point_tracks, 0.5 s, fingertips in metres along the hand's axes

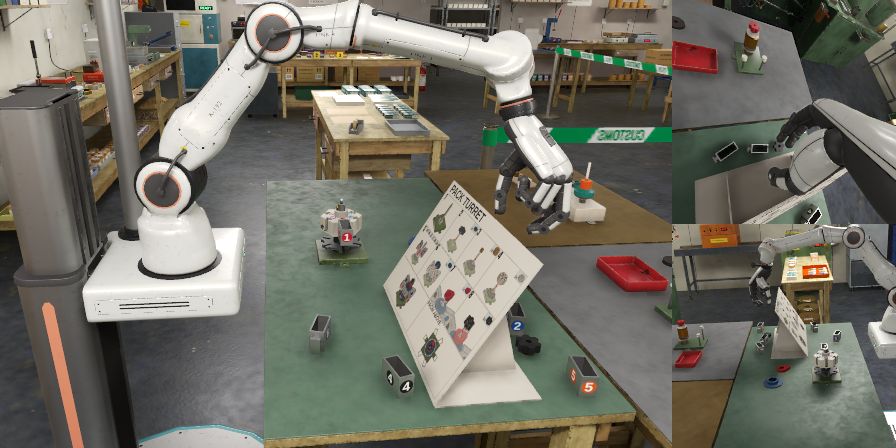R 356 -18 1053, -25 83 50, 78 48 -41, 51, tips 21 30 177, 34 103 178, 9 103 178, -14 57 93, -30 55 84. Base. Camera 1489, 1 -92 -38
0: (545.4, 158.9, 0.993)
1: (501.5, 205.0, 1.068)
2: (534.7, 222.4, 1.039)
3 thumb: (0.021, 0.030, 0.177)
4 index: (0.034, 0.103, 0.178)
5 middle: (0.009, 0.103, 0.178)
6 ring: (-0.014, 0.057, 0.093)
7 little: (-0.030, 0.055, 0.084)
base: (0.000, 0.000, 0.000)

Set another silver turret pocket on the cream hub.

0: (550.7, 221.6, 1.039)
1: (505.0, 266.2, 1.089)
2: (537.9, 279.2, 1.087)
3 thumb: (0.021, 0.031, 0.177)
